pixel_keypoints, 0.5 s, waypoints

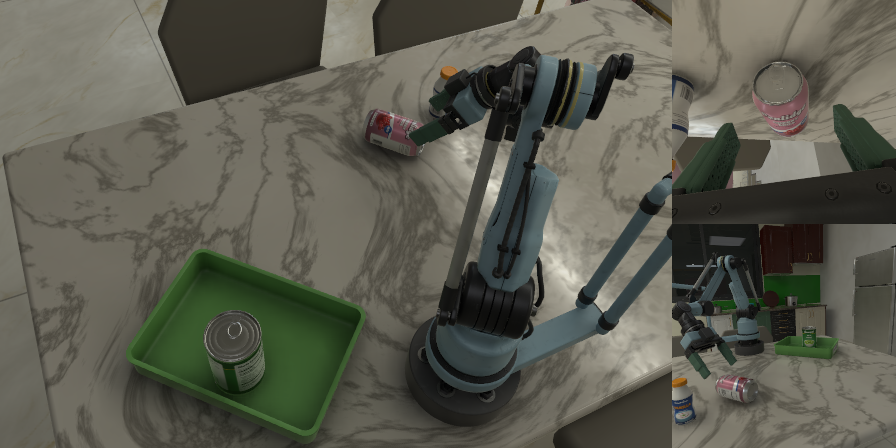R 167 -188 1093, -61 24 75, -42 70 -57, 94. Camera 829, 4 -61 -79

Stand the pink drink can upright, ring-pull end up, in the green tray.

R601330565
